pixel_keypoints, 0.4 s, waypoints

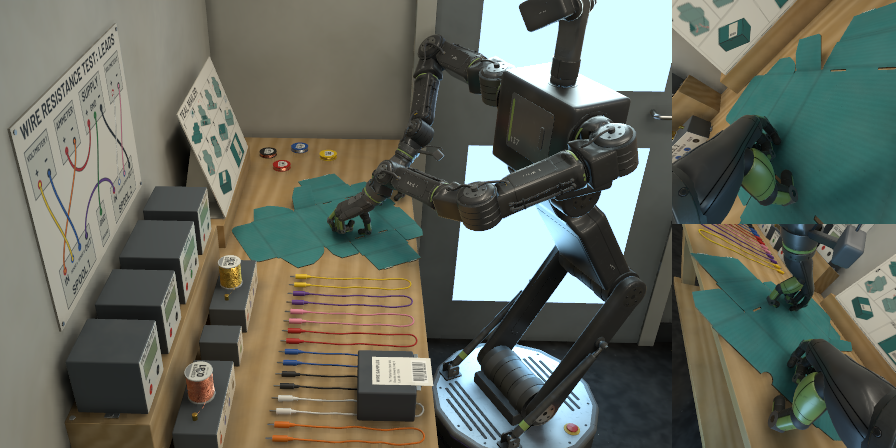R 148 -57 2095, -8 87 48, -79 24 -57, 29, tips 16 16 107, 16 78 107, 6 43 74, -10 40 66, -21 39 60. L 38 29 1958, 0 85 52, 99 6 -10, 25, tips 14 -19 106, 17 -75 106, 6 -44 73, -9 -41 65, -21 -39 58. Base. Camera 1051, 0 -85 -53

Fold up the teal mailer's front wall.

R551414498551468497542473499t500500500i500500501m500500500r500500500l500500500 L513467505523525504504523505t501502501i499498501m500500500r500500499l499500499 B500500500
